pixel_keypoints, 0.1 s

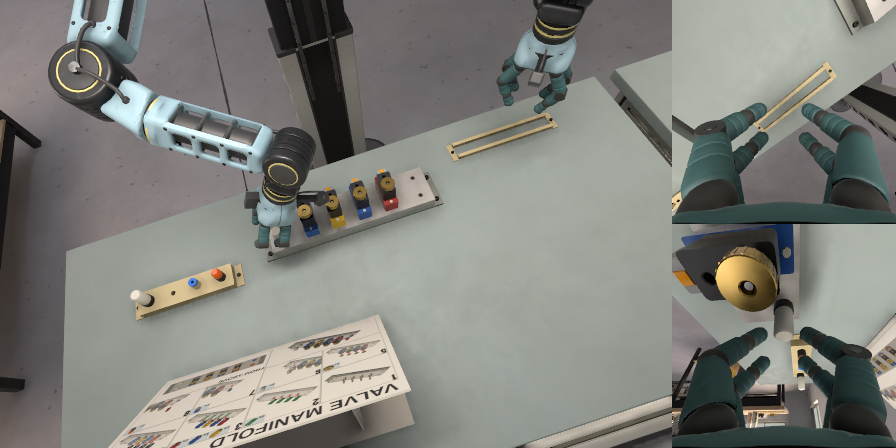R -132 12 761, -29 49 82, 20 87 -45, 33, tips 19 -25 131, 19 25 131, -19 24 131, -19 -24 131. L 347 -233 720, 14 44 89, -90 -33 30, 35, tips 18 26 131, 19 -26 131, -19 -26 131, -19 26 131. Base. Camera 763, -14 -43 -89

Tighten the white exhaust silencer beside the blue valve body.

R443458500430493498432523503t500505500i500494500m500494500r500506500 L711224500671301501707313499t500500500i500499500m500500500r500500500 B500500500
